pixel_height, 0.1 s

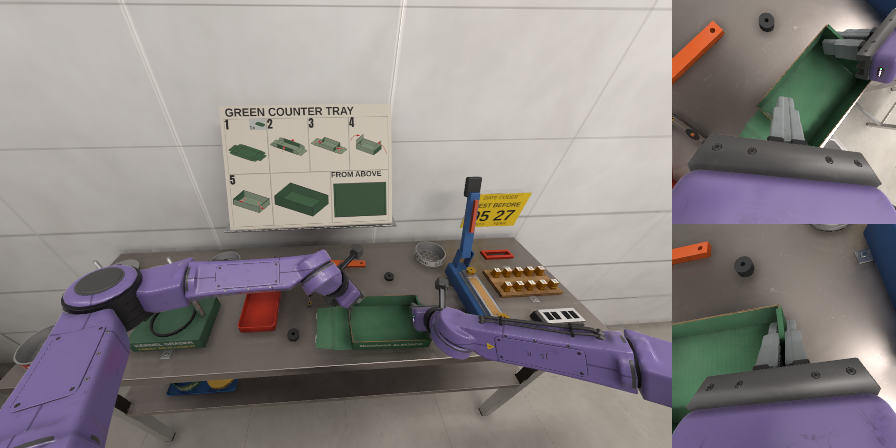R 236 604 395, -2 70 72, 100 0 3, 11. L 60 530 382, 48 82 31, 54 1 -84, 0. Base. Camera 628, 0 60 80, 100 0 0

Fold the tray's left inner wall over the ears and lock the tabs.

R416308019503500500497 L346295101499478500500 B500500500
